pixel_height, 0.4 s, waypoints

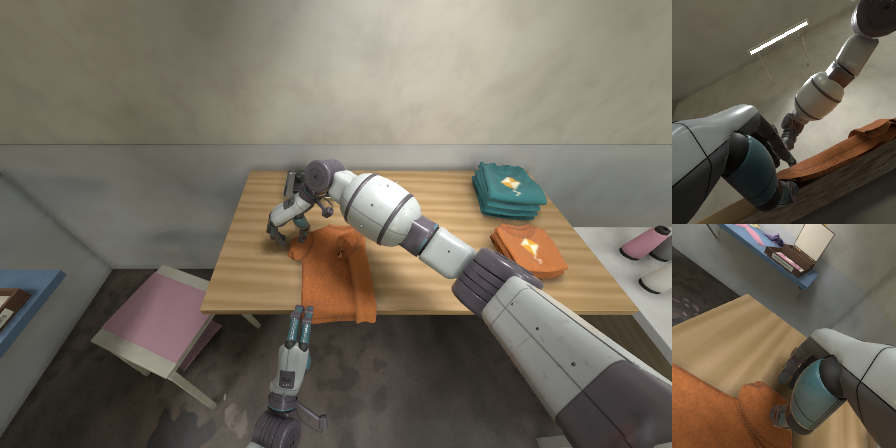R -139 635 510, 1 100 0, -100 1 -9, 36, tips 21 30 153, 30 86 154, 6 86 155. L -77 669 273, 14 18 98, -2 98 -17, 33, tips 22 -29 153, 30 -84 155, 6 -82 155. Base. Head 0 48. Camera 672, 0 74 67, 100 0 0

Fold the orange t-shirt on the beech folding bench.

Rt500500500 L305317005500500500484t500492500i500510500m500510500 B500500500
